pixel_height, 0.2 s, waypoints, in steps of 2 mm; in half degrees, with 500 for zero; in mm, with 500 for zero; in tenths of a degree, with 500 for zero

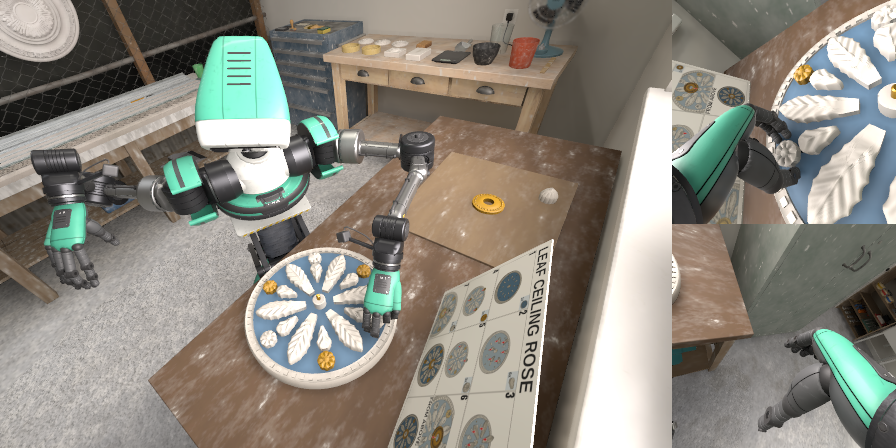R -566 466 437, 1 100 2, 10 2 -99, 96, tips 15 -12 123, 21 106 124, 4 107 126, -12 107 121, -28 104 102. L 26 648 367, 0 100 0, 28 0 96, 42, tips 15 -18 124, 24 -74 125, 5 -76 125, -10 -41 57, -22 -40 52. Base. Camera 1486, -7 68 73, 99 10 0

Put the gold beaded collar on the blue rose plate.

R102260510501500500500t500500500i500500500m500500500r500501500l500499500 L374317419500501500504t500501500i500498500m501500500r500501504l500501503 B500500500
